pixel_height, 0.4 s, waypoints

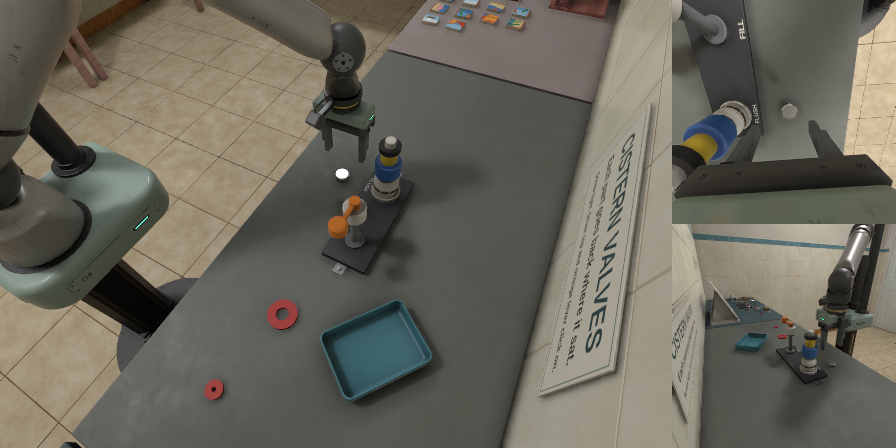R -5 550 551, 0 100 0, -88 0 48, 69. Camera 646, -4 83 55, 100 4 0

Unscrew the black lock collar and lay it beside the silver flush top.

R367115204500540501500
